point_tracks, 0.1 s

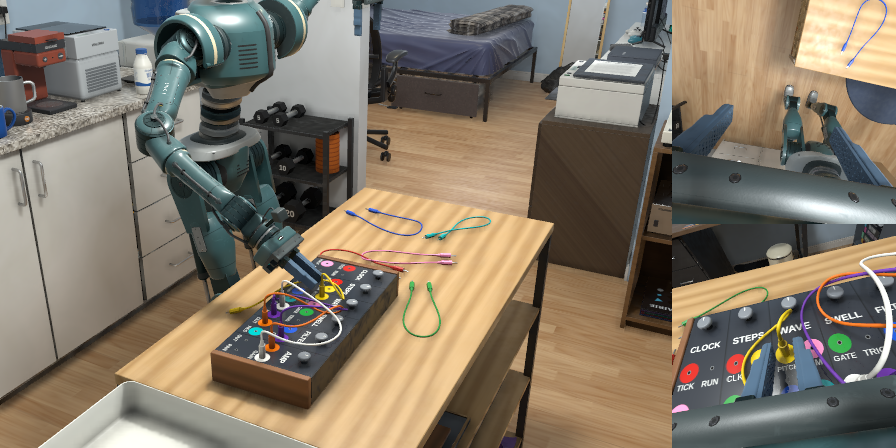R -46 114 1522, 75 65 -10, -42 36 -83, 22. L 91 -564 2124, -1 91 41, -48 35 -80, 110. Base. Camera 1621, 1 -91 -41
0: (269.4, 240.6, 1.534)
1: (317.2, 274.1, 1.539)
2: (308.1, 282.7, 1.504)
10: (367.6, -16.0, 2.075)
11: (356.3, 30.7, 2.072)
12: (376.4, 24.4, 2.176)
base: (0.000, 0.000, 0.000)

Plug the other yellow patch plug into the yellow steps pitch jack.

0: (258.9, 224.3, 1.528)
1: (306.6, 258.4, 1.536)
2: (297.6, 266.7, 1.501)
10: (367.5, -16.0, 2.075)
11: (356.2, 30.7, 2.072)
12: (376.3, 24.4, 2.176)
